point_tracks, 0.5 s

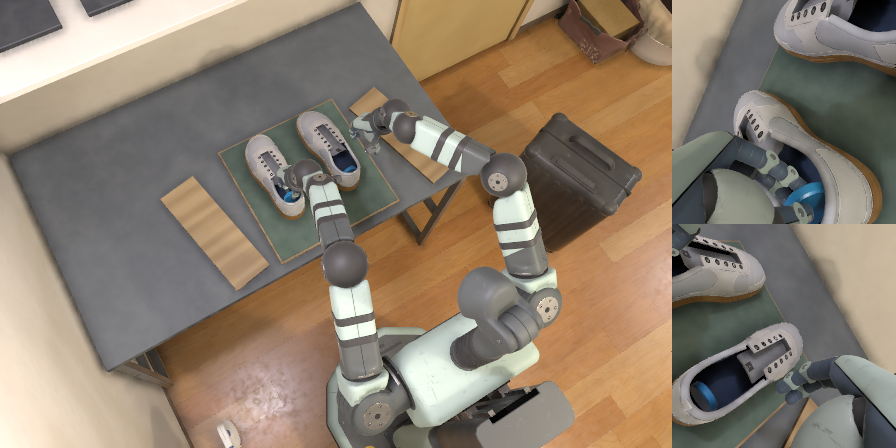R 77 -208 1484, 10 50 86, -67 -60 43, 62, tips 13 2 105, 20 77 106, 6 77 106, -8 34 55. L -115 -82 1501, -10 61 79, 43 74 -52, 5, tips 13 -29 104, 20 -47 106, 5 -48 105, -8 -36 46. Base. Camera 2260, 6 -35 -94
0: (362.1, 110.9, 1.381)
1: (376.2, 150.9, 1.466)
2: (354.0, 133.7, 1.501)
3: (0.013, 0.002, 0.105)
4: (0.020, 0.077, 0.106)
5: (0.006, 0.077, 0.106)
6: (-0.008, 0.034, 0.055)
10: (293.0, 159.6, 1.406)
11: (293.0, 195.1, 1.494)
12: (289.1, 188.1, 1.507)
13: (0.013, -0.029, 0.104)
14: (0.020, -0.047, 0.106)
15: (0.005, -0.048, 0.105)
16: (-0.008, -0.036, 0.046)
base: (0.000, 0.000, 0.000)

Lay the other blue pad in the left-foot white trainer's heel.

0: (362.2, 111.0, 1.380)
1: (376.3, 150.9, 1.466)
2: (354.0, 133.7, 1.501)
3: (0.013, 0.002, 0.104)
5: (0.005, 0.077, 0.106)
6: (-0.008, 0.033, 0.055)
10: (293.5, 164.5, 1.429)
11: (293.0, 198.4, 1.519)
12: (290.0, 193.0, 1.529)
13: (0.015, -0.041, 0.100)
14: (0.018, -0.040, 0.104)
15: (0.005, -0.043, 0.102)
